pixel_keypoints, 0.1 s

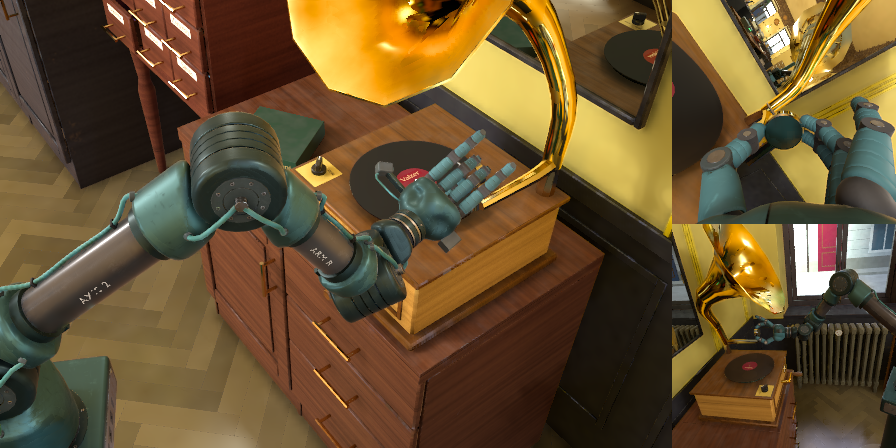R 220 -79 1258, 70 -55 46, 29 -38 -88, 41, tips 0 -32 144, 35 82 143, 12 27 147, -12 27 146, -35 82 143. Camera 1840, 0 -72 -69

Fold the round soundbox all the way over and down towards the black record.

R585487504623437501632414513t500508499i500497501m500493498r500493499l500497501
